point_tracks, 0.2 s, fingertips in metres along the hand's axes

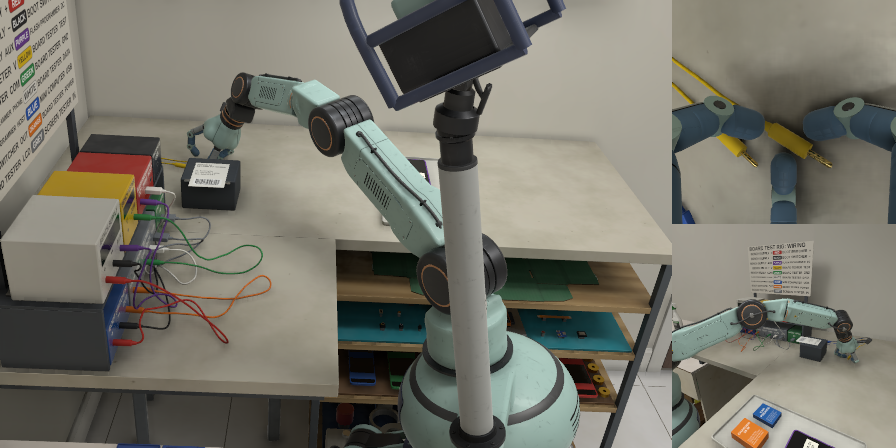R -335 -157 1858, -56 59 58, 74 67 4, 28, tips 0 -23 133, 19 11 132, -19 11 132. Base. Camera 1683, 6 -86 -51
0: (223.6, 128.2, 1.788)
1: (193.5, 153.7, 1.857)
2: (208.1, 166.7, 1.858)
3 thumb: (0.000, -0.023, 0.133)
4 index: (0.019, 0.011, 0.132)
5 middle: (-0.019, 0.011, 0.132)
base: (0.000, 0.000, 0.000)

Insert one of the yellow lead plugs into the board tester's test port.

0: (223.5, 129.3, 1.789)
1: (193.6, 154.8, 1.858)
2: (208.1, 167.8, 1.860)
3 thumb: (0.000, -0.022, 0.133)
4 index: (0.019, 0.012, 0.132)
